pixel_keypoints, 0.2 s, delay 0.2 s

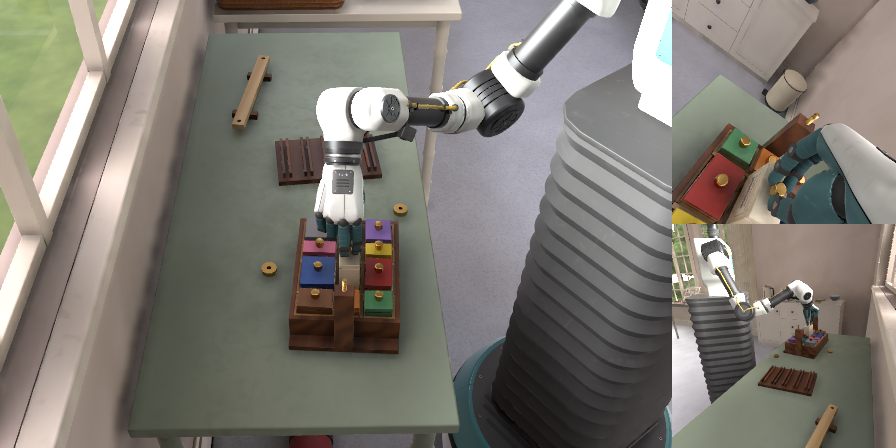R 23 33 1235, 0 75 67, -5 66 -75, 7, tips 15 36 125, 24 57 126, 6 58 125, -10 42 57, -22 41 52. Base. Camera 1030, 0 -71 -70

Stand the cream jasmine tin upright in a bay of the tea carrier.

R515448503513524501513536505t502507498i499496499m499496498r500500500l500500500 B500500500
